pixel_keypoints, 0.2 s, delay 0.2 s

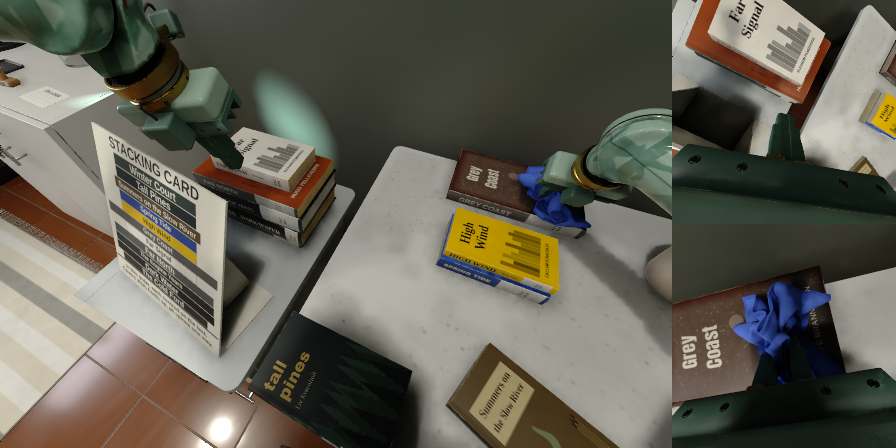R 430 -60 547, 21 18 96, 90 34 -26, 15. L -144 -91 384, 24 38 89, 96 3 -28, 0. Base. Head 9 52. Camera 1190, 0 -62 -78

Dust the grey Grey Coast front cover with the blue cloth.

R679394570648426554662433558 L328297503403401502390402502 B500500500
